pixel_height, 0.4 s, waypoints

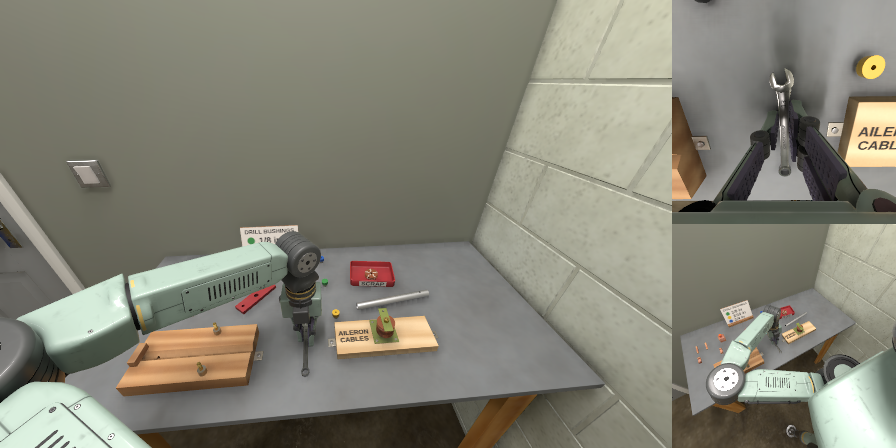R -74 531 367, 0 100 0, 100 0 7, 11. Base. Camera 548, 0 51 86, 100 0 0

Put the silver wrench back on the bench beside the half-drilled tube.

R308315089500506500489
